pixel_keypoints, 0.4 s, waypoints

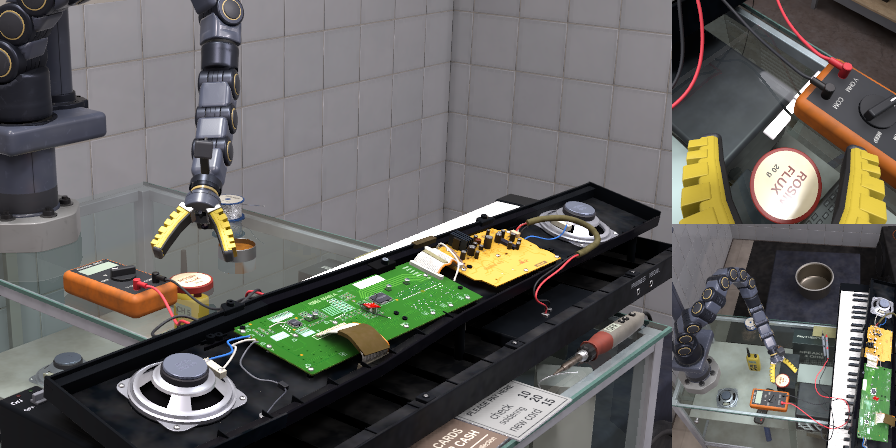R -191 35 1507, -8 80 -60, -100 -4 7, 68. Camera 557, 2 -95 -31

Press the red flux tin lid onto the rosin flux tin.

R370436504385541504325536505
